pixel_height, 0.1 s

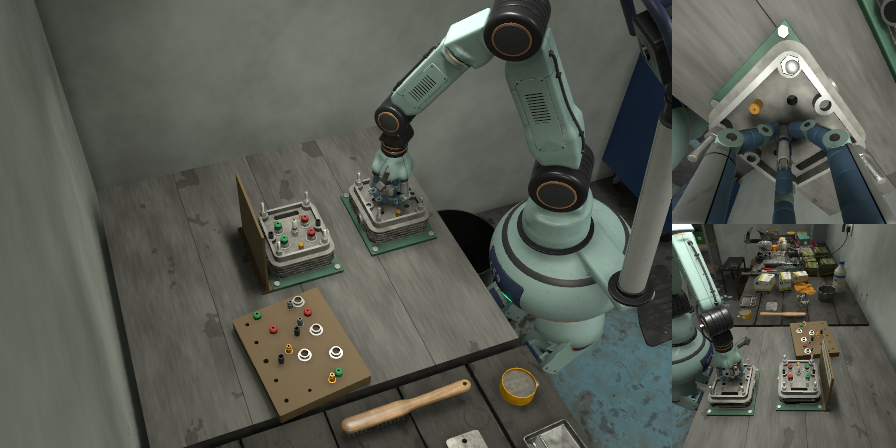R 136 1209 1228, 1 100 -1, -63 1 78, 11, tips 0 -13 146, 12 7 146, -11 7 146. Base. Camera 1287, 0 73 69, 100 -1 0

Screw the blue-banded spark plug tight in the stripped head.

R390197078501551500489t500512494i485491491m516491490 B500500500
